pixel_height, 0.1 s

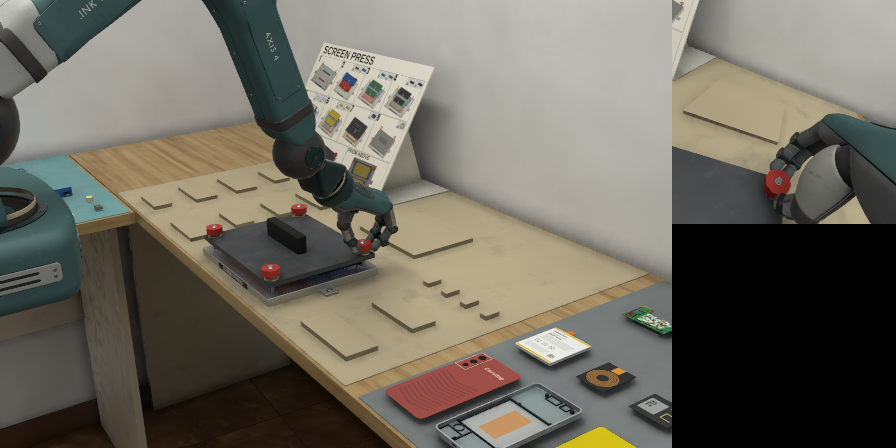R 26 513 1230, -7 95 32, 96 -2 29, 16, tips 3 32 122, 24 63 125, 7 65 125. Base. Camera 568, -1 36 93, 100 3 0

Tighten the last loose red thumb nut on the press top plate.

R362243054524523505484t521516496i498492498m499488495 B500500500
